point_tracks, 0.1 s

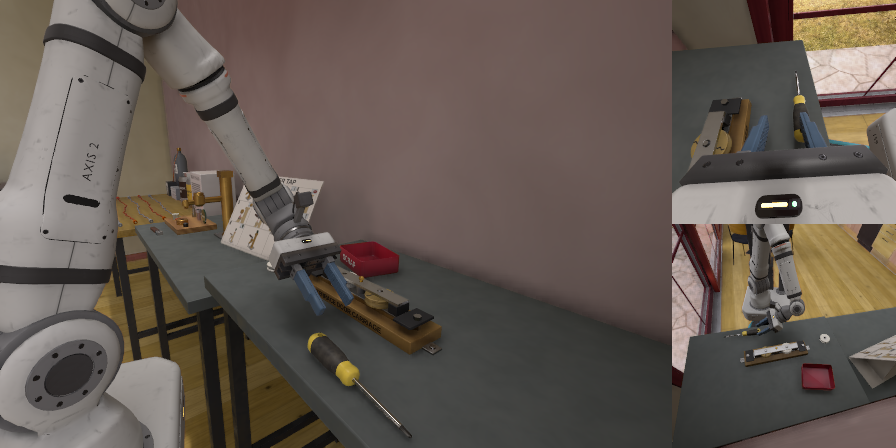R -5 121 521, 49 71 -51, -80 13 -59, 44. Camera 1170, 0 -97 -24
0: (298.1, 243.6, 0.582)
1: (347.4, 294.6, 0.540)
2: (314.6, 305.6, 0.502)

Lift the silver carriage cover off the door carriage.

0: (314.8, 220.1, 0.608)
1: (358.1, 273.2, 0.580)
2: (328.5, 282.1, 0.542)
